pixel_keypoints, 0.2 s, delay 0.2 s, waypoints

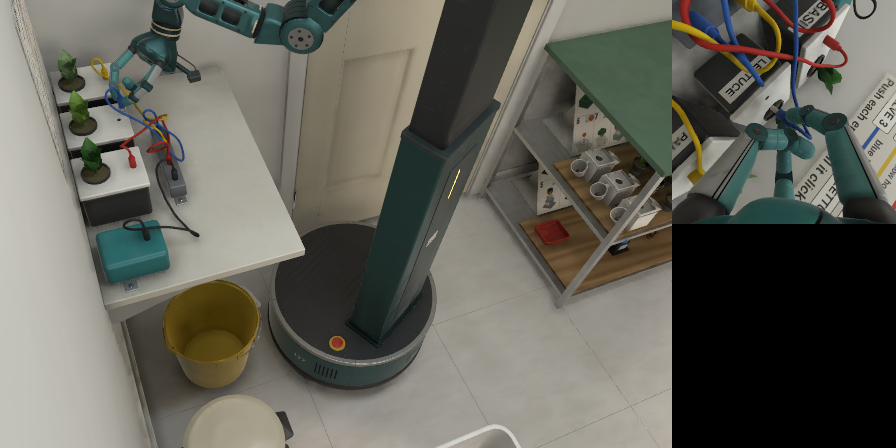R -432 -256 1295, -52 85 -11, -12 -20 -97, 18, tips 0 26 115, 10 6 150, -12 7 151. Base. Camera 1060, 12 -61 -79

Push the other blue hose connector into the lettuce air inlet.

R315245496287322492282315502t500501499i484490489m518489488 B501500499
